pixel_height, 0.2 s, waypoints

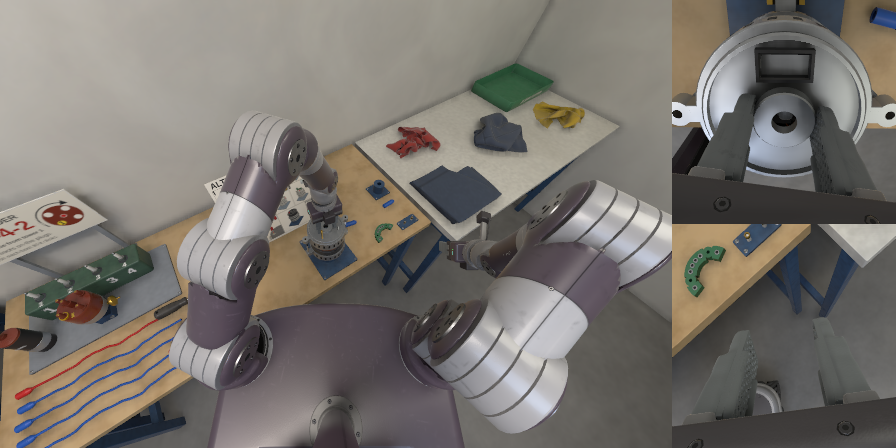R 339 654 331, 0 83 56, 100 0 1, 43. L -34 691 424, 0 100 0, 92 0 39, 43. Base. Head 0 58. Camera 879, 0 85 53, 100 0 0

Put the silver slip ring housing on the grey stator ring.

R451245225500500500500 L325226181500500500490 B500500500
